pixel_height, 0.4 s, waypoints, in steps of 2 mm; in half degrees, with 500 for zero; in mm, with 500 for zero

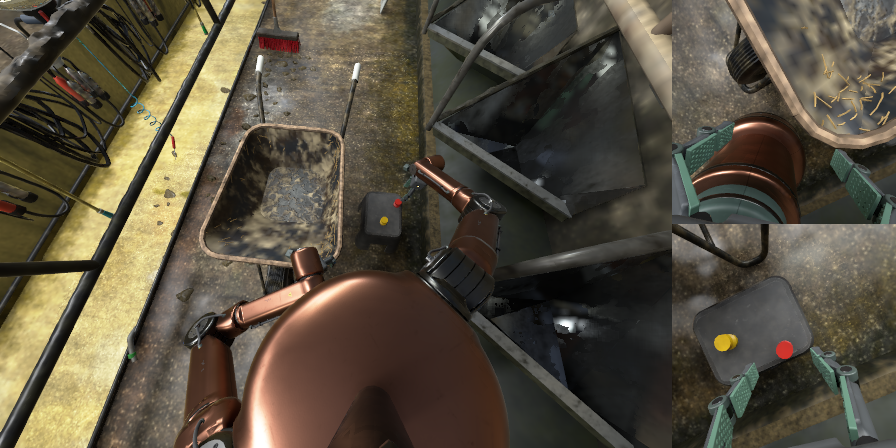R 379 1078 606, -16 99 4, 29 0 96, 84. L -79 861 120, 0 100 0, 78 0 62, 138. Camera 1458, 0 93 36, 100 0 0

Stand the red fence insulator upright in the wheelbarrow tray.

R401197155 L314276298500500500500
